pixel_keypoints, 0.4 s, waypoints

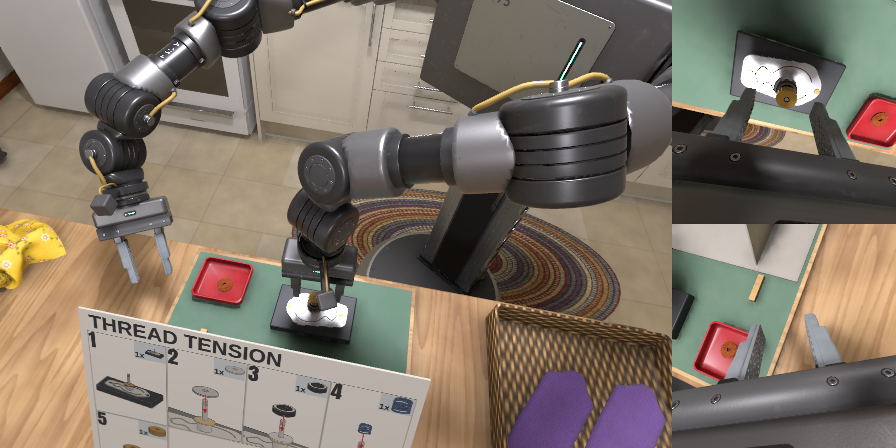R -320 82 706, 19 96 22, -94 24 -25, 44. L -32 117 706, -7 61 79, -99 -14 1, 60. Base. Camera 1540, 6 -61 -79

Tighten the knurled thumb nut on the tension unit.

R295469499 L543537458493597434538604468 B500500500
